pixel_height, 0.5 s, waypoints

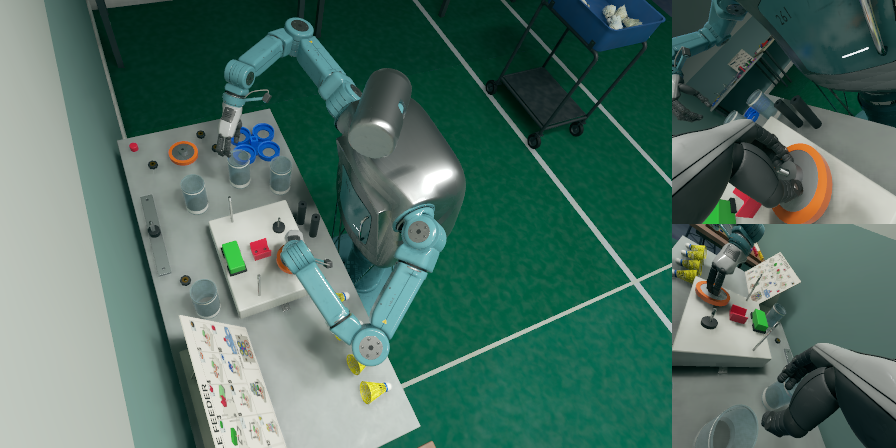R -175 1111 929, 0 100 0, -36 0 -93, 44, tips 15 17 124, 21 77 126, 4 76 125. L 38 1218 623, -1 100 0, 15 1 -99, 22, tips 16 -27 124, 22 -64 125, 4 -64 126. Base. Camera 1330, 11 85 52, 99 -13 0

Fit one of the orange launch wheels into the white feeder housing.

R212143171500500500499t500500500i500500500m500500500 L294250135500500500508t500504500i500495500m500495500 B500500500
